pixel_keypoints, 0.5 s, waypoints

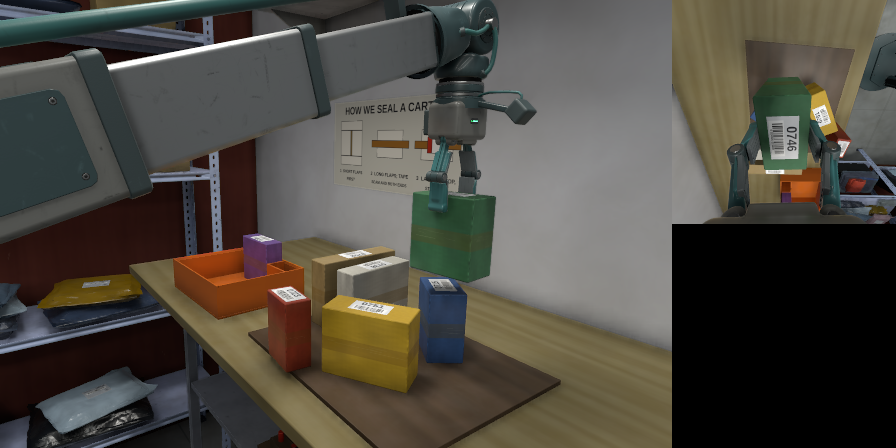R 166 -33 633, -1 98 19, -75 12 -65, 56. Base. Camera 1203, 1 -98 -19

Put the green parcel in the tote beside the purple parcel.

R503339710508441707497447698
